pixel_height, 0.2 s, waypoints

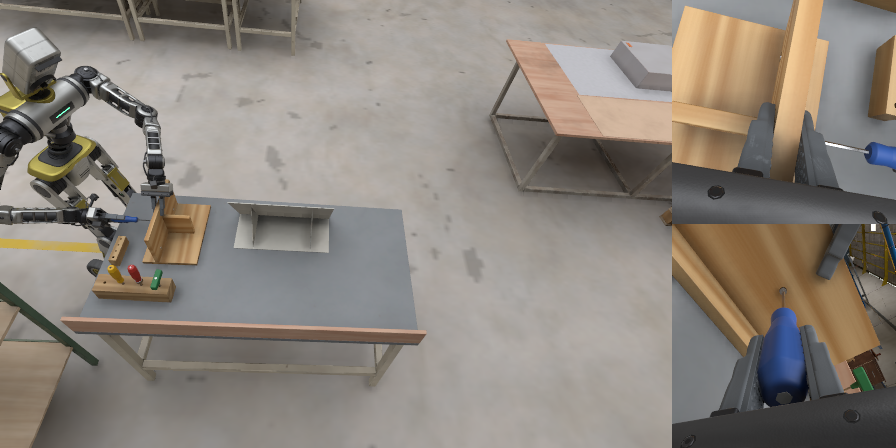R -769 1350 984, 100 1 -2, 0 -95 -31, 27. L -608 1286 982, 1 80 -59, -100 0 -1, 16. Base. Camera 1437, 8 79 60, 100 -10 0

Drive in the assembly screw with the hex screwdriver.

R123218087442500501473 L158213141501501500484 B500500500
